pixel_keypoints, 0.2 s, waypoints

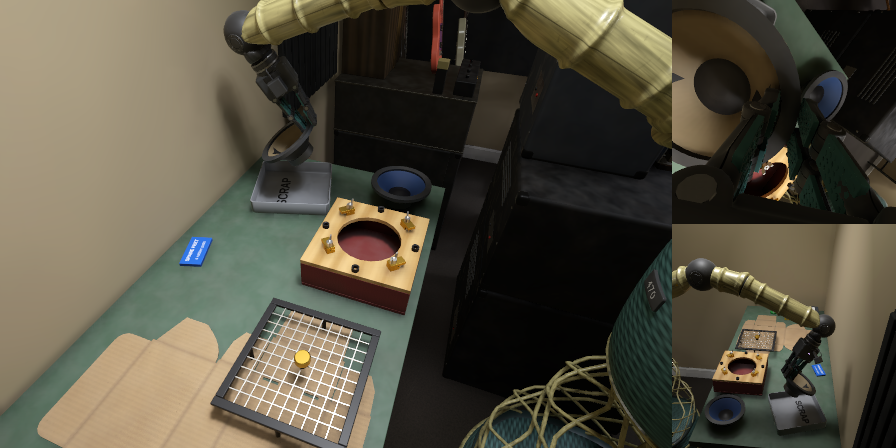R -74 -261 931, 52 63 58, 85 -43 -30, 19. Camera 644, 2 -76 -65

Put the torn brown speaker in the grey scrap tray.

R442308540466369533472364539
